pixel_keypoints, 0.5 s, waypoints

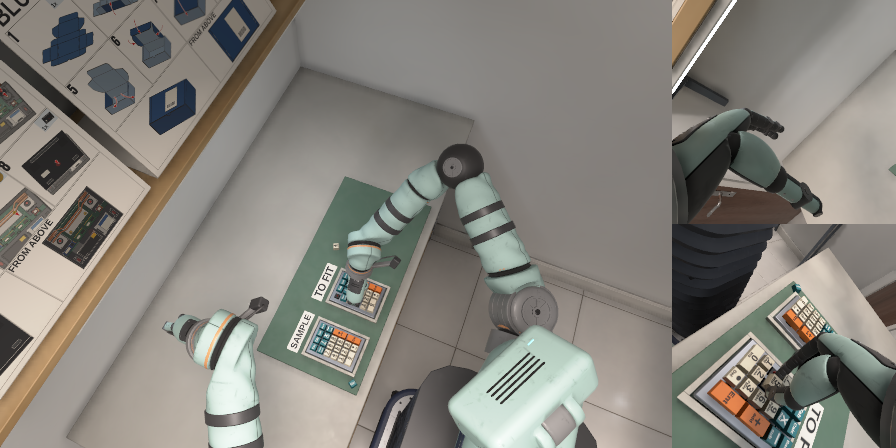R 61 186 1261, 13 24 96, -39 91 -17, 5, tips 13 26 105, 13 50 105, 5 37 59. L -224 195 819, 2 46 89, 92 34 -20, 81, tips 13 10 103, 18 -89 104, 3 -90 105. Base. Camera 2113, -3 -46 -89

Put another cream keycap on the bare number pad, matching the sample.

R519596507525597507520614505t500498500i500502500m500500500 L346640500393688500343653500 B500500500
